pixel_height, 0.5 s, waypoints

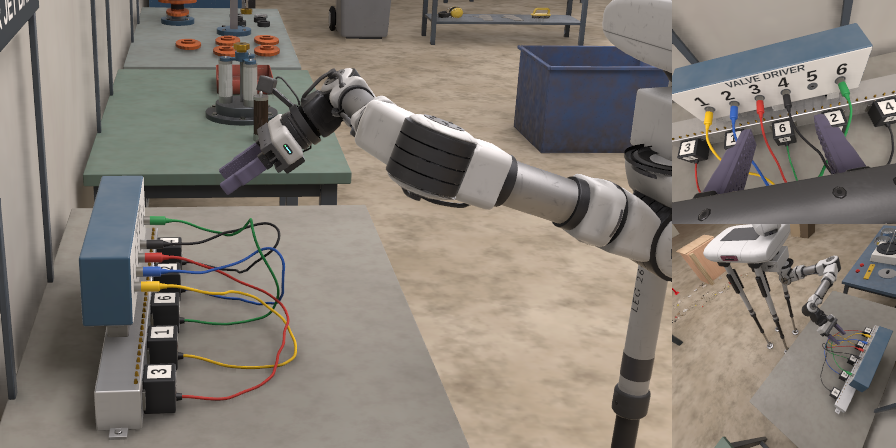R -150 515 1549, -80 59 -10, -12 0 99, 60. Base. Camera 760, 1 35 94, 100 -3 0

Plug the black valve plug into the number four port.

R237172252500500501500 B501499500
